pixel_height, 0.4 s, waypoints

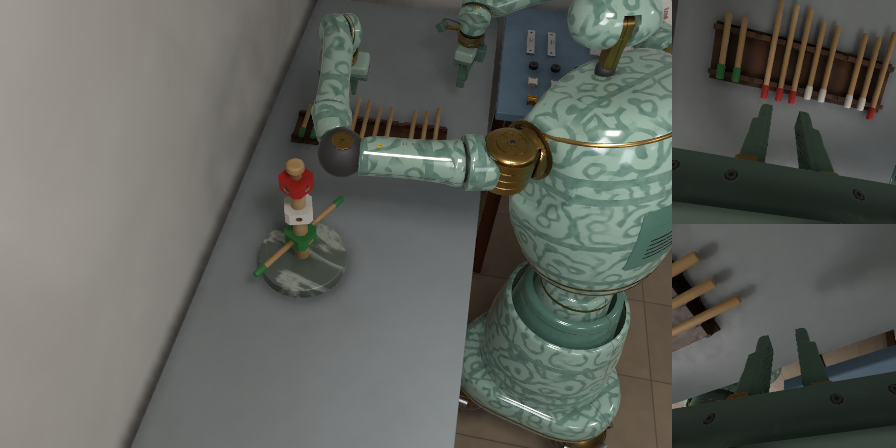R 329 1137 1434, -3 100 0, 38 1 92, 25. L 15 1010 1246, 7 95 31, 98 -1 -20, 25. Base. Camera 1232, -1 77 63, 100 1 0

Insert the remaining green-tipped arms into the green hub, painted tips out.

R461078096 L321107108501499501500 B500500500
